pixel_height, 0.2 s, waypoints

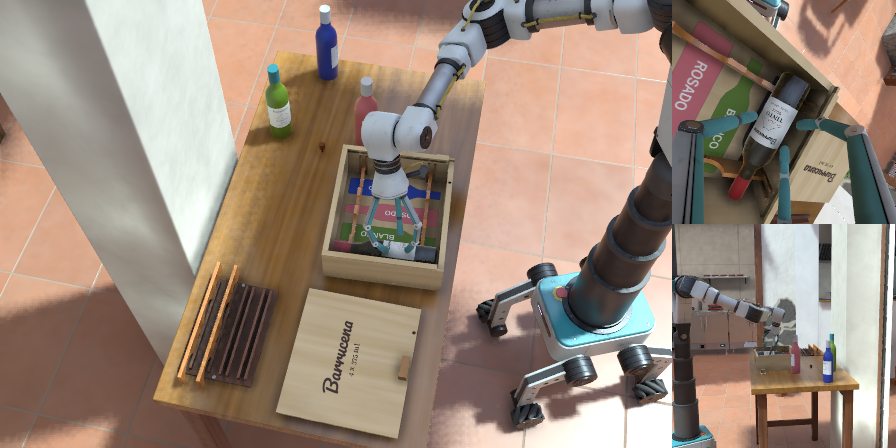R 100 1519 872, 12 90 -43, -17 -40 -90, 59, tips 0 -53 198, 23 15 197, -24 15 197. Base. Camera 1611, -2 85 52, 100 3 0

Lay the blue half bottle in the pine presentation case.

R404228157485529506543t500488501i527514502m475514502 B500500500
